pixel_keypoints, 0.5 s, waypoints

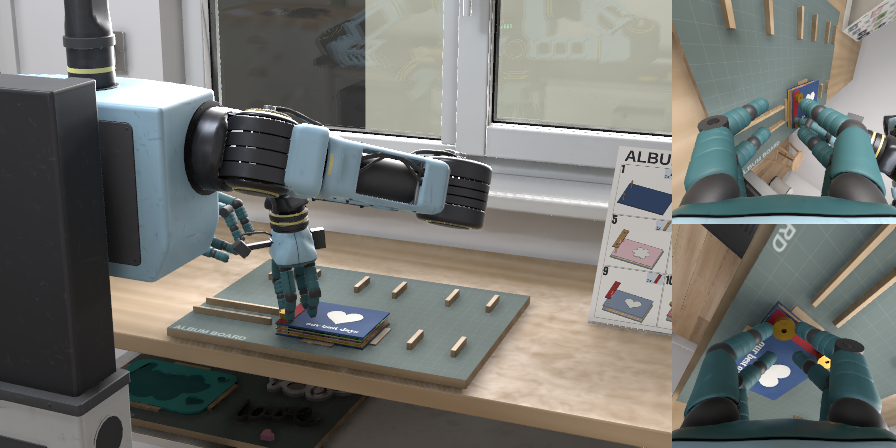R -60 130 1764, 8 94 32, -28 -29 92, 21, tips 19 -19 131, 19 19 131, -19 17 131, -19 -17 131. L -171 30 1887, 73 67 -9, 55 -66 -51, 31, tips 19 23 131, 19 -24 131, -19 -24 131, -19 24 131. Base. Camera 1513, -1 -95 -30

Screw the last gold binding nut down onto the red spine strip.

R451519495449632497462627482t500510497i500486495m500489496r500511496 L348454500406509499390541500t500500500i500500500m500500500r500500500 B500500500
